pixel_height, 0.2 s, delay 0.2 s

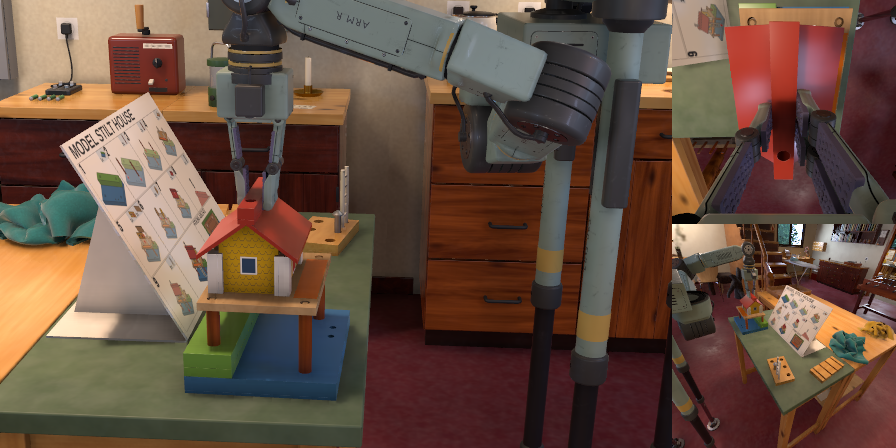R -94 290 1052, -1 100 0, 100 1 -9, 19. Base. Camera 510, 0 30 95, 100 -1 0

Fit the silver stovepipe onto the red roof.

R256191220500500500515 B500500500
